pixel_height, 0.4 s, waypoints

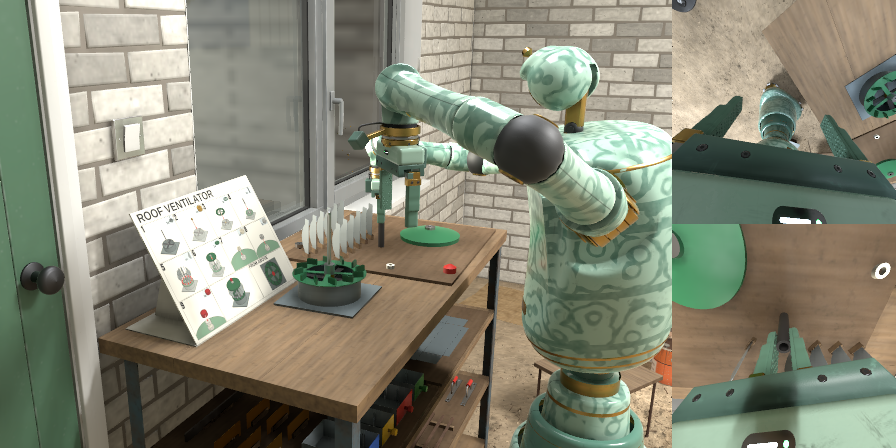R 130 520 1847, 1 100 1, -15 1 -99, 16. L 109 307 1132, 0 100 0, -28 0 96, 110. Base. Camera 621, 0 28 96, 100 0 0

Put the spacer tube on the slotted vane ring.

R382172232500500501484 L399152419
